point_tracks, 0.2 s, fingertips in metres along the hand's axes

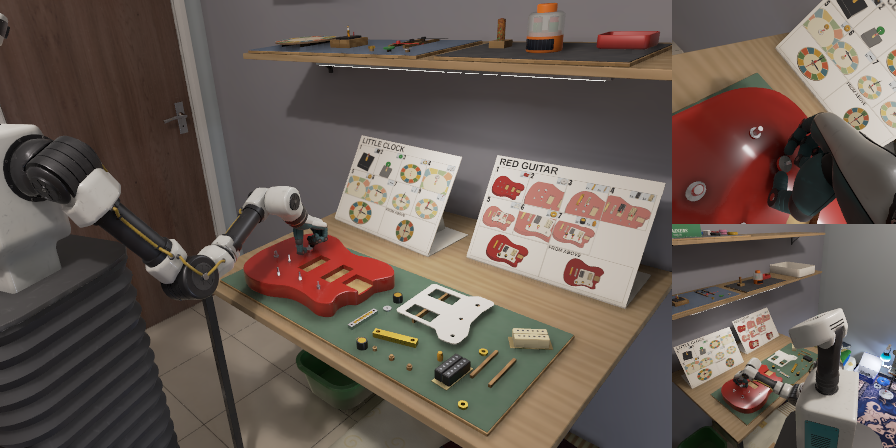R -76 78 1467, 8 91 40, 52 -38 76, 12, tips 17 28 106, 17 66 108, 6 43 74, -10 40 66, -22 39 60. Base. Camera 1504, -8 -91 -41
0: (304.1, 211.5, 1.419)
1: (305.3, 252.7, 1.455)
2: (311.6, 248.0, 1.479)
3 thumb: (0.017, 0.028, 0.106)
4 index: (0.017, 0.066, 0.108)
5 middle: (0.006, 0.043, 0.074)
6 ring: (-0.010, 0.040, 0.066)
7 little: (-0.022, 0.039, 0.060)
base: (0.000, 0.000, 0.000)

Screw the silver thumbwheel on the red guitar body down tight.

0: (304.4, 211.3, 1.420)
1: (307.9, 252.6, 1.454)
2: (309.4, 247.4, 1.483)
5 middle: (0.006, 0.044, 0.074)
6 ring: (-0.010, 0.041, 0.066)
7 little: (-0.021, 0.039, 0.060)
